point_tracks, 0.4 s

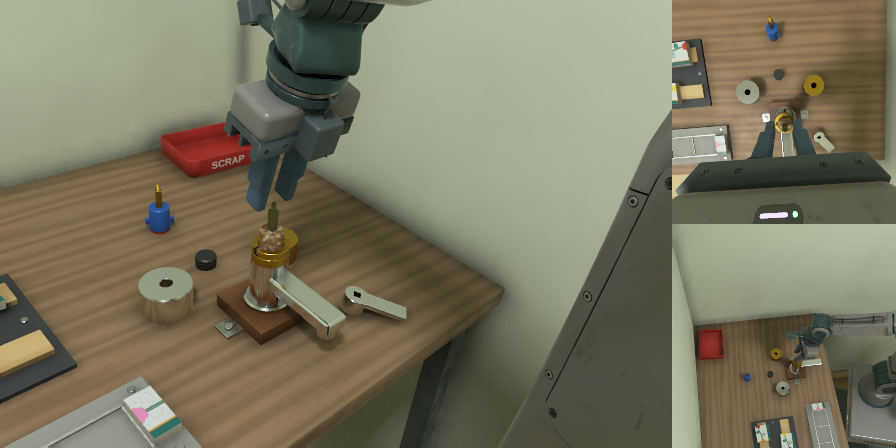R -63 -33 583, -28 69 67, 71 -32 63, 25. Camera 452, 12 -83 -54
0: (300.6, 87.6, 0.503)
1: (252.5, 196.5, 0.569)
2: (288.4, 183.5, 0.597)

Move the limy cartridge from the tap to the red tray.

0: (298.0, 116.7, 0.519)
1: (251.3, 219.7, 0.585)
2: (286.3, 206.2, 0.613)
